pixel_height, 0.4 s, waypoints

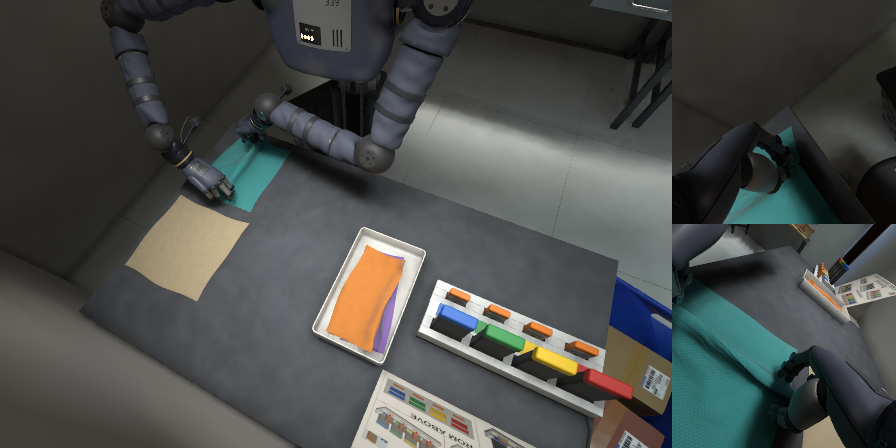R -396 875 598, 0 100 0, 87 -1 -50, 40, tips 15 19 124, 24 74 125, 6 74 125, -10 41 66, -22 39 59. L -297 859 776, 0 100 0, 86 0 -51, 0, tips 14 -43 123, 23 -56 125, 6 -57 124, -10 -43 56, -22 -42 51. Base. Camera 891, -5 88 48, 100 6 0

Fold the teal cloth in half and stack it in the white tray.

R223192015500501500489t500505500i500495500m500494500r500500500l500500499 Lt503488495i499508497m500506497r500500500l501501500 B500500500
